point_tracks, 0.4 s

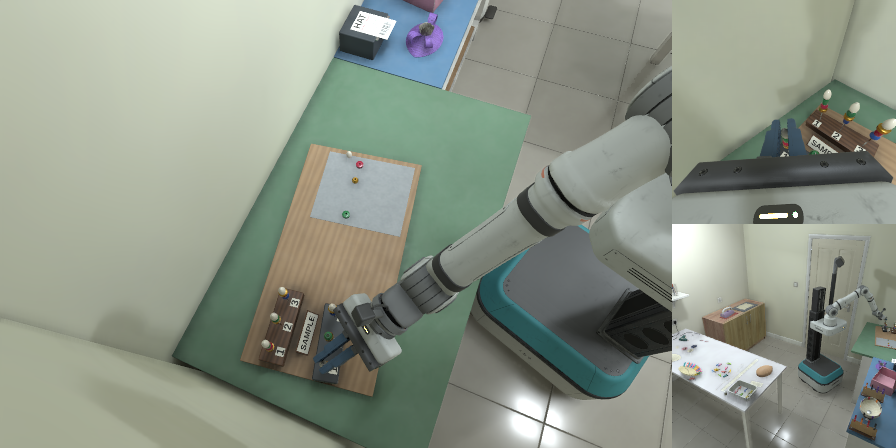R -19 229 739, -71 62 33, -51 -78 37, 9. Camera 900, -5 -39 -92
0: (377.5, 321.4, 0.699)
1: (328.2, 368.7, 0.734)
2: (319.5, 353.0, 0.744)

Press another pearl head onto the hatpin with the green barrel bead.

0: (376.2, 324.1, 0.716)
1: (327.5, 367.5, 0.755)
2: (321.7, 357.0, 0.762)
